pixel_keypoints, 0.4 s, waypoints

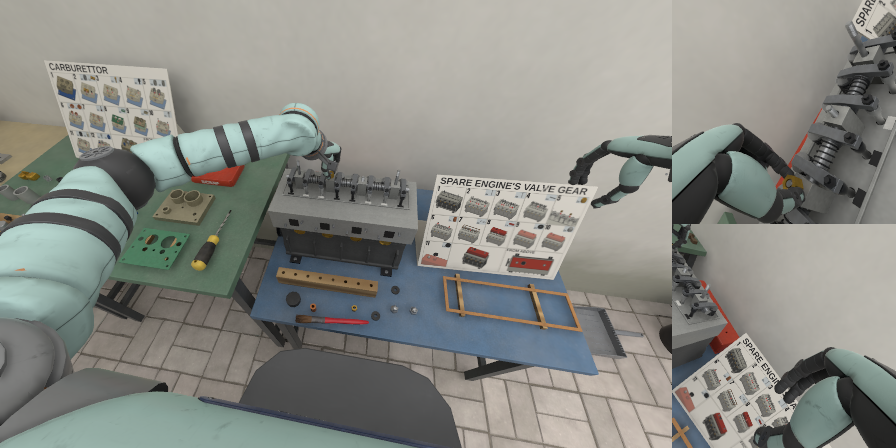R 393 -53 396, 1 60 80, -4 -80 59, 36, tips 12 15 104, 18 64 106, 3 63 105. L -14 -130 656, -1 60 80, -50 69 -52, 2, tips 13 -30 103, 13 -53 105, 5 -36 55. Base. Head 9 51. Camera 1458, -1 -59 -80

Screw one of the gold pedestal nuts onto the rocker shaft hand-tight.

R830341501761465504740431497t500500500i500499500m500499500 L493361500491423508496422493t502484494i503519492m500499498 E501500
